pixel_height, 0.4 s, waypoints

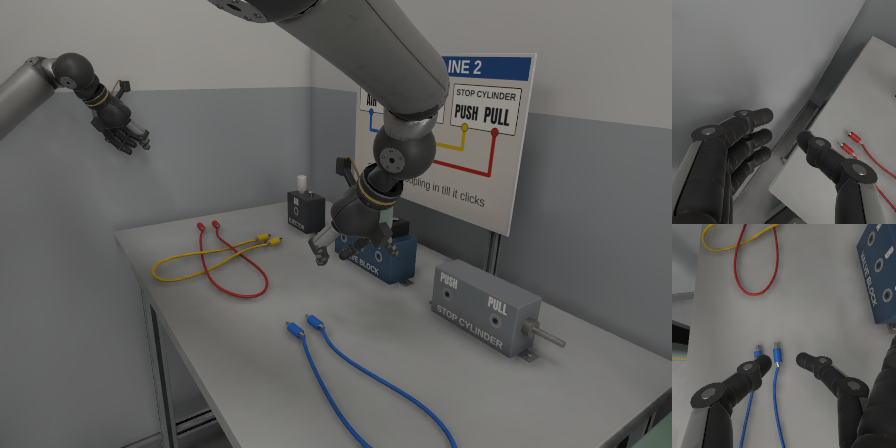R 4 295 669, -35 82 46, 83 5 56, 25, tips 0 -22 145, 23 102 129, 0 20 147, -23 102 129. L -507 218 1183, 25 77 59, 92 1 -39, 24, tips 0 22 145, 23 -20 147, 0 -20 147, -23 -20 147. Base. Camera 431, 1 34 94, 100 -2 0

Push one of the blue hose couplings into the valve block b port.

R332279103497498496501t500500500i500501500m500500500r500501500 L137142213500500500501t500500500i500500500m500500500r500500500 B500500500
